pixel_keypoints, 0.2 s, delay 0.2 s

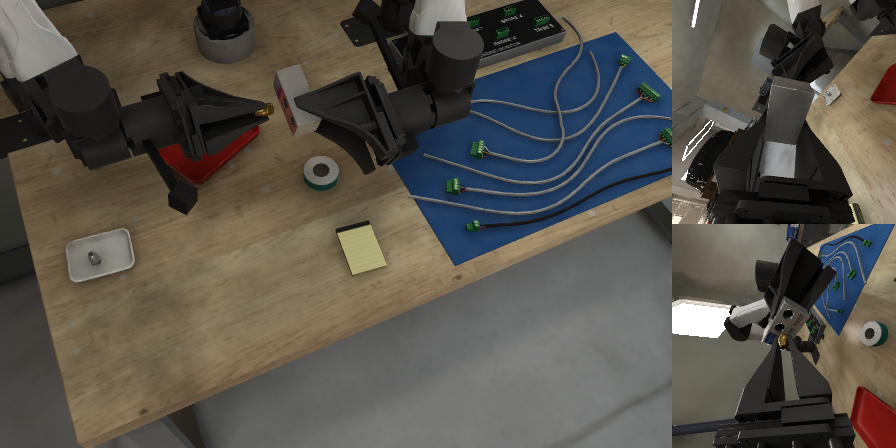R -91 -127 684, 90 -34 28, 8 75 65, 13. L -40 -136 698, -91 33 -25, -21 18 96, 40. Camera 1540, 4 -50 -86

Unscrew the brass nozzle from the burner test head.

R314381497415321502418348493 L556284500463336494468313508
